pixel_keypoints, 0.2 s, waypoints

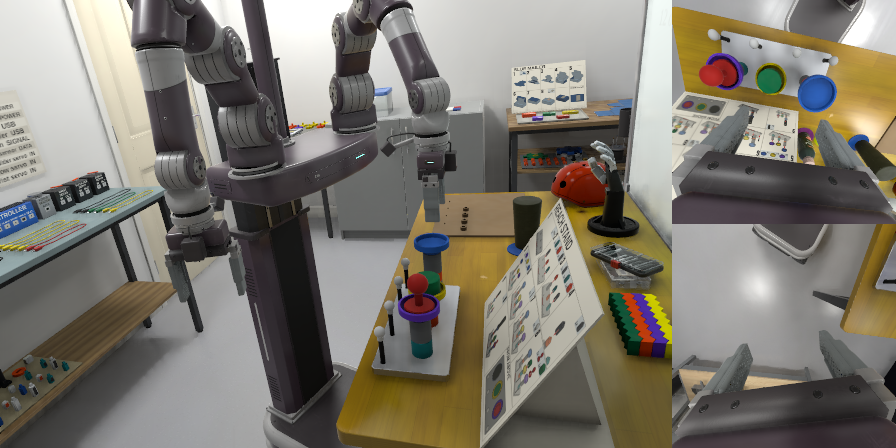R -221 117 822, 13 92 37, 99 -12 -4, 94. L 206 -36 953, 13 92 36, 30 -38 87, 94. Base. Camera 1364, -13 -92 -37

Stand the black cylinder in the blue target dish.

R360504500345602500408590500 L607366523613436524607464522 B500500500
